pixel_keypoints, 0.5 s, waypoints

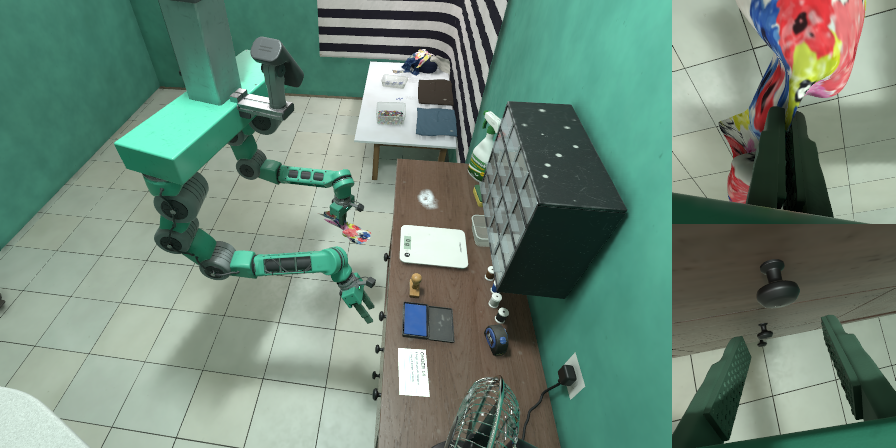R 117 304 1320, 53 78 34, -15 48 -87, 60. L 28 1 1685, 2 70 72, -62 57 -54, 3. Base. Camera 1820, -2 -70 -72

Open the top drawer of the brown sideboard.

R528600498546629494545650501 L505469501503502498508496503 B500500500
